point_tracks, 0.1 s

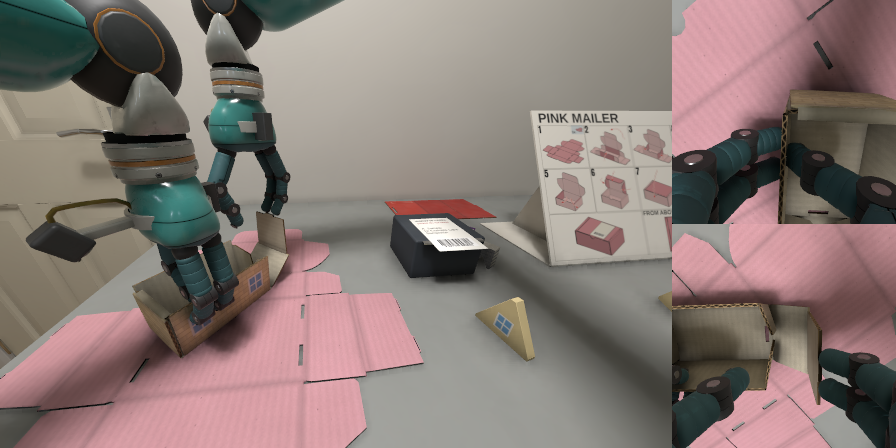R -124 -22 341, -2 92 40, 51 -33 79, 48, tips 0 -33 146, 12 32 146, -12 32 146. L -152 91 258, 0 91 42, -85 -22 48, 0, tips 0 8 144, 12 -6 145, -12 -6 145. Base. Head -45 25. Camera 1050, 0 -91 -42
0: (242.5, 122.5, 0.293)
1: (234.5, 215.6, 0.314)
2: (270.3, 203.1, 0.368)
3: (0.000, -0.033, 0.146)
4: (0.012, 0.032, 0.146)
5: (-0.012, 0.032, 0.146)
10: (170.1, 203.8, 0.207)
11: (197.6, 298.9, 0.262)
12: (207.4, 305.7, 0.253)
13: (0.000, 0.008, 0.144)
14: (0.012, -0.006, 0.145)
15: (-0.012, -0.006, 0.145)
base: (0.000, 0.000, 0.000)
head: (-0.785, 0.437)

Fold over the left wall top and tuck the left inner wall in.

0: (240.4, 111.9, 0.288)
1: (232.3, 207.4, 0.309)
2: (269.1, 195.9, 0.362)
10: (171.2, 211.1, 0.210)
11: (198.6, 303.6, 0.265)
12: (208.4, 310.5, 0.256)
13: (0.000, -0.010, 0.135)
14: (0.012, 0.009, 0.138)
15: (-0.012, 0.010, 0.137)
